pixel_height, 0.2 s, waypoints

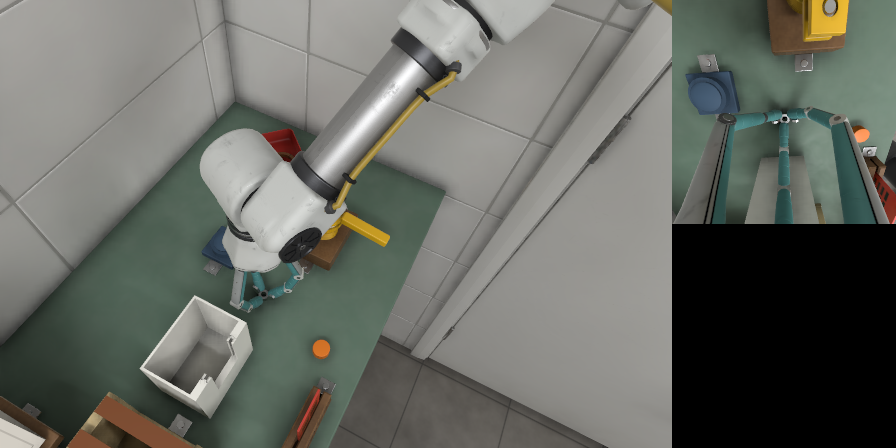R -62 661 300, 0 100 0, 50 0 -87, 11, tips 0 -10 199, 11 6 200, -11 6 199. Base. Camera 674, 7 83 55, 100 -8 0

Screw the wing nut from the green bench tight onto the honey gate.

R262286033500501500489t500508498i489494495m511494496 B500500500
